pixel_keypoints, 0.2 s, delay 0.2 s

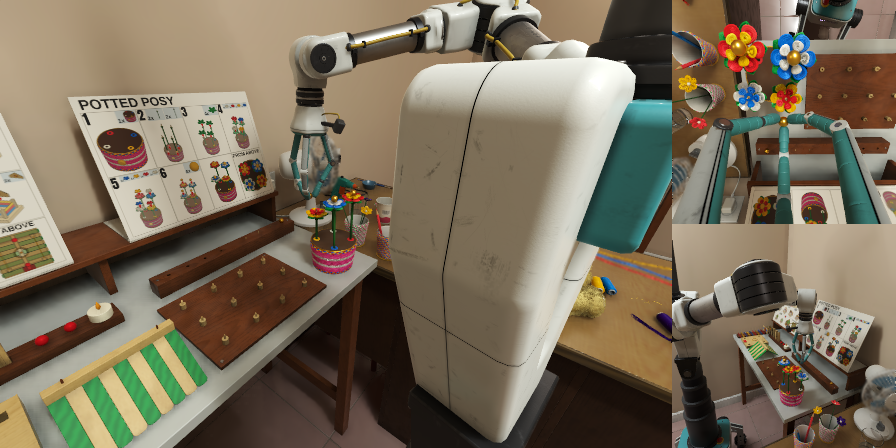R -66 -76 748, -5 89 46, -92 14 -36, 11, tips 0 -13 201, 9 6 201, -10 6 201. Base. Camera 459, 4 -89 -45

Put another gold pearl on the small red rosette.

R479381479482456478474456483t500503499i491497497m509497497 B500500500
